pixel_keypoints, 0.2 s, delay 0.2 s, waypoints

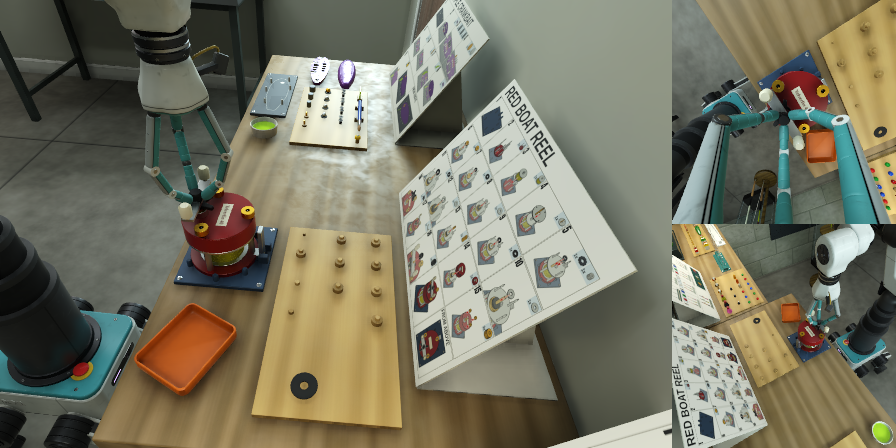R -211 -48 609, -6 73 68, 44 63 -64, 16, tips 0 -15 199, 12 7 199, -12 7 199. Base. Camera 530, 6 -73 -68

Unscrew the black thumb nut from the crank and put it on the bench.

R344342499354448485365452515t500505499i494496498m508495497 B500500500
